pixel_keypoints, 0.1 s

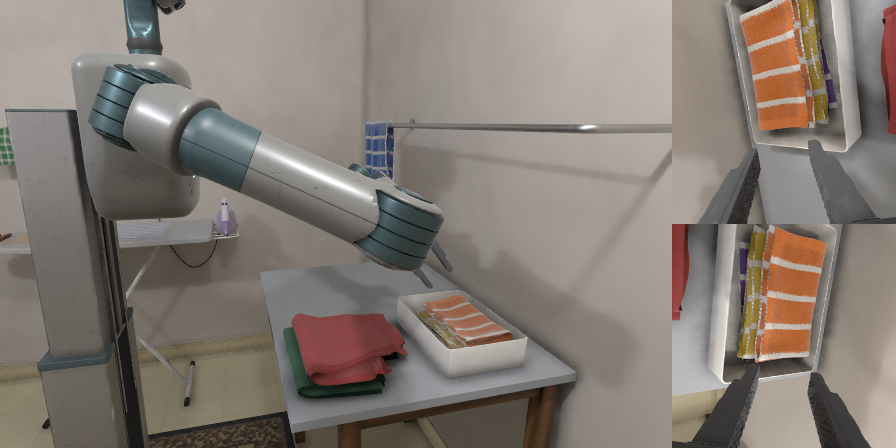R 241 120 976, 59 74 33, 77 -63 4, 51. L 198 79 1148, 59 74 33, -77 63 -4, 51. Base. Camera 1392, 0 -97 -24

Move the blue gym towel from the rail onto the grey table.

R573519499588588499611559499 L546493499560552499579528499 B500502500
